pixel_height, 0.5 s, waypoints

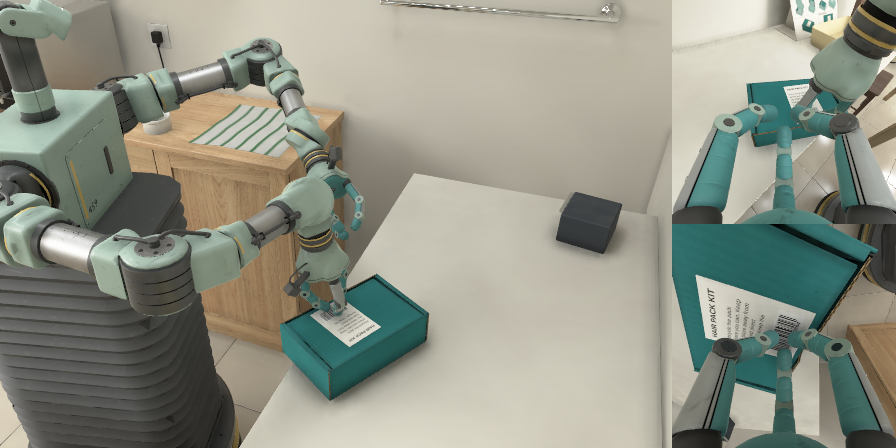R -26 762 853, 16 99 3, -45 5 89, 13, tips 0 -15 147, 12 7 146, -13 8 146. L 1 666 966, 33 39 -86, -67 -55 -50, 18, tips 0 17 147, 15 -8 147, -15 -8 147. Base. Camera 848, -2 56 83, 100 3 0

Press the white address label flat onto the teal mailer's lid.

R309291140500500500501t500500500i501502501m500500500 L345227183t500500500i500500500m500500500 B500500500
